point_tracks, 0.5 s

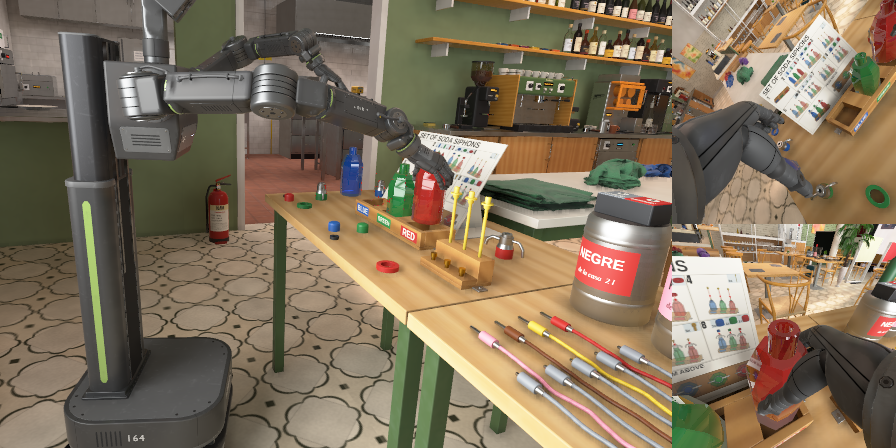R 251 -117 1169, 17 65 74, 93 14 -34, 72, tips 12 -5 104, 17 80 105, 3 80 105, -11 78 102, -23 72 92. L -17 -401 1463, -5 96 28, -99 -2 -13, 81, tips 13 10 103, 18 -89 104, 3 -90 105, -11 -90 102, -24 -88 86. Base. Camera 1123, 5 -96 -28
0: (430.5, 142.5, 1.080)
1: (413.6, 176.5, 1.184)
2: (449.1, 180.4, 1.153)
3: (0.012, -0.005, 0.104)
4: (0.017, 0.080, 0.105)
5: (0.003, 0.080, 0.105)
6: (-0.011, 0.078, 0.102)
7: (-0.023, 0.072, 0.092)
10: (331.7, 61.5, 1.430)
11: (314.5, 99.5, 1.456)
12: (345.0, 101.2, 1.469)
13: (0.013, 0.010, 0.103)
14: (0.018, -0.089, 0.104)
15: (0.003, -0.090, 0.105)
16: (-0.011, -0.090, 0.102)
17: (-0.024, -0.088, 0.086)
base: (0.000, 0.000, 0.000)

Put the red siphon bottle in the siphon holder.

0: (429.6, 145.1, 1.083)
1: (416.1, 179.7, 1.184)
2: (445.6, 182.8, 1.157)
3: (0.015, 0.044, 0.100)
4: (0.017, 0.047, 0.101)
5: (0.004, 0.060, 0.102)
6: (-0.009, 0.069, 0.103)
7: (-0.023, 0.073, 0.092)
10: (331.5, 61.5, 1.429)
11: (314.4, 99.5, 1.456)
12: (344.9, 101.1, 1.469)
